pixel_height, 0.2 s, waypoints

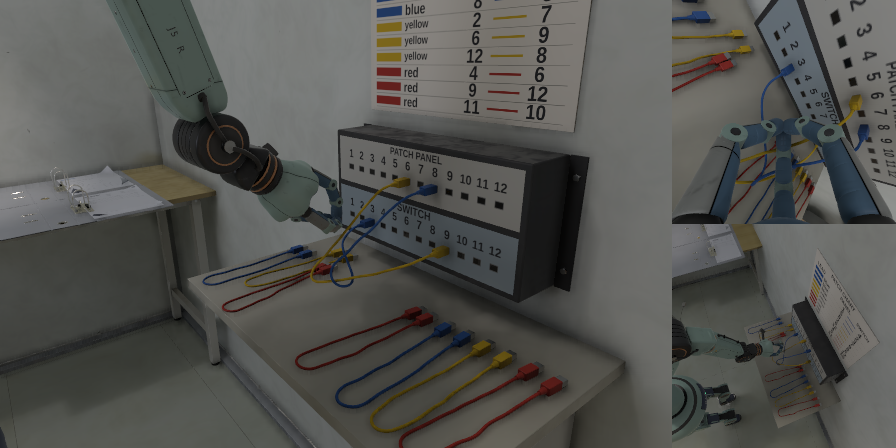R -12 254 744, 59 60 54, 81 -39 -44, 0, tips 0 -8 144, 6 3 144, -7 3 144. Base. Camera 414, -1 34 94, 100 3 0

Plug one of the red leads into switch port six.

R309231128493494506500t500504499i495498498m505498498 B500500500
